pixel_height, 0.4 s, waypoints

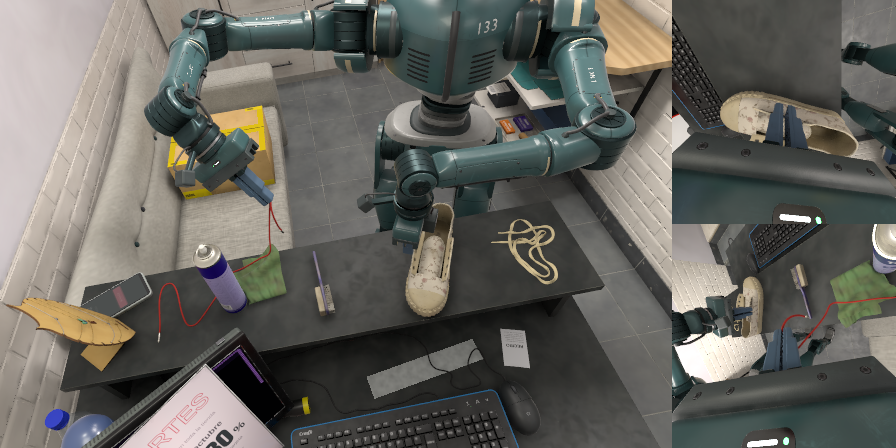R -181 553 505, 56 81 -19, -83 55 -8, 1. L 83 700 482, 0 100 1, 31 -1 95, 5. Base. Camera 785, -7 79 61, 100 9 0

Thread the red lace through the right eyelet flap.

R317184253506512469499 L415236121508499526535
